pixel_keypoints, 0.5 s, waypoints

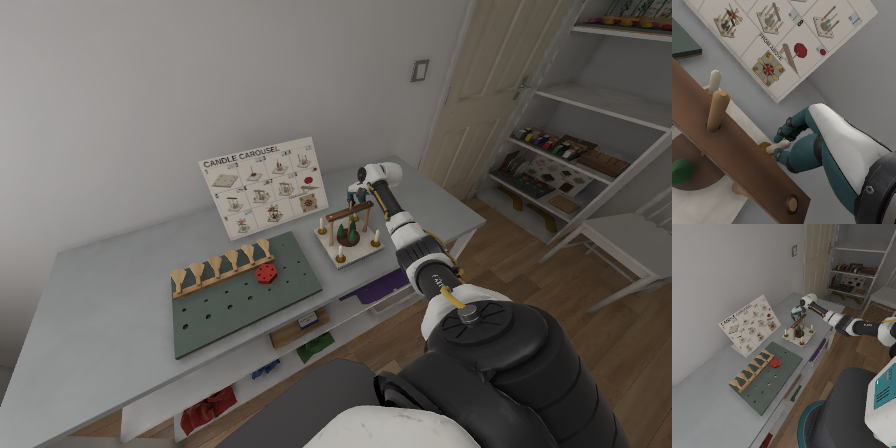R 79 -65 896, 0 69 72, -68 -53 51, 5, tips 15 36 124, 24 56 125, 6 57 125, -10 43 56, -22 42 51. Base. Head -36 45. Camera 683, 1 -69 -72

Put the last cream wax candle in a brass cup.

R521440506520477509518475502t501509498i499496499m500495498r500500500l500500500 B500500500
